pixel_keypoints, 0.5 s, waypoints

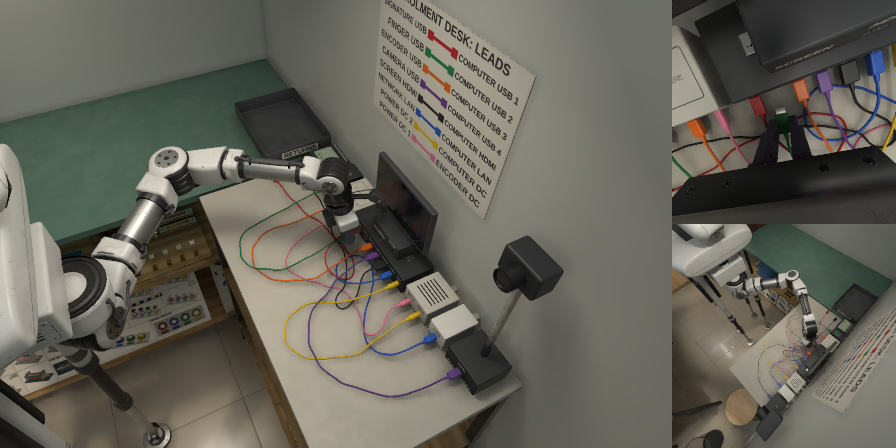R 31 31 1206, 16 60 78, 34 71 -62, 16. Base. Camera 976, 1 -66 -75

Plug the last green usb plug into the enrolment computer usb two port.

R507478512512516508514524517 B500500500
